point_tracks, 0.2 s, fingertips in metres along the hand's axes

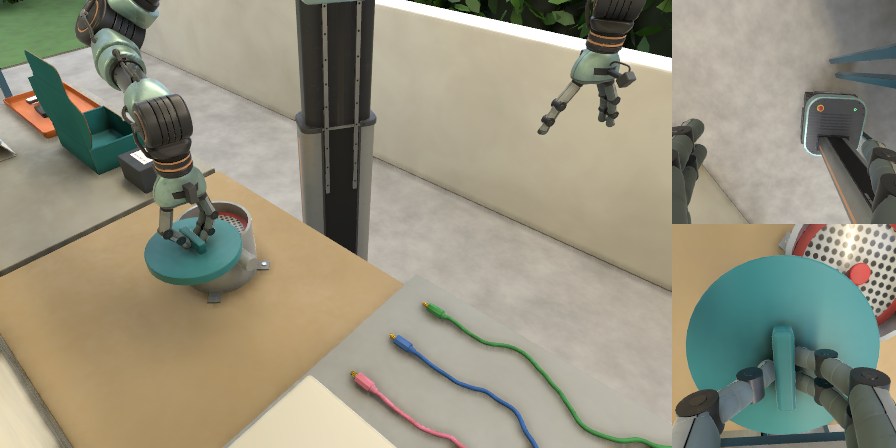R -264 25 867, 0 78 62, 71 -44 55, 10, tips 0 -13 145, 12 14 146, -12 14 146. L 484 -204 951, 0 77 63, -96 18 -22, 126, tips 0 75 145, 12 -74 147, -12 -74 147. Base. Camera 752, -1 -78 -63
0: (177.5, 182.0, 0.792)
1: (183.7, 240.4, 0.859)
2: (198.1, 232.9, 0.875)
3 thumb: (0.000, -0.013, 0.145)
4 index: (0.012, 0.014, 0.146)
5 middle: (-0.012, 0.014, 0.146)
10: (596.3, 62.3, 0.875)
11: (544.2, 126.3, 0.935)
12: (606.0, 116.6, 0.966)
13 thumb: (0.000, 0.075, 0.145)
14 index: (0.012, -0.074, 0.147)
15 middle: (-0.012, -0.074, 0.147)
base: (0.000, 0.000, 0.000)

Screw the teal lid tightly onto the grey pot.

0: (187.0, 163.8, 0.838)
1: (196.3, 220.0, 0.906)
2: (202.5, 214.0, 0.920)
3 thumb: (0.000, 0.007, 0.135)
4 index: (0.012, -0.002, 0.139)
5 middle: (-0.012, -0.003, 0.140)
10: (596.3, 62.3, 0.875)
11: (544.3, 126.3, 0.935)
12: (606.1, 116.5, 0.966)
